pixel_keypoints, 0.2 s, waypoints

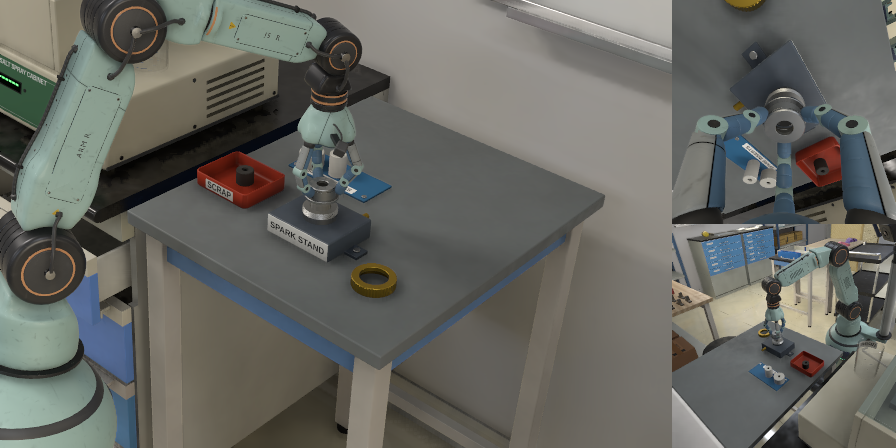R -22 -68 1900, -7 84 53, -96 -20 19, 42, tips 0 -29 146, 26 15 146, -24 14 146. Base. Camera 1058, 6 -84 -53

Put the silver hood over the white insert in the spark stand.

R491350502498449503473440501t500512495i484491494m515490494 B500500500
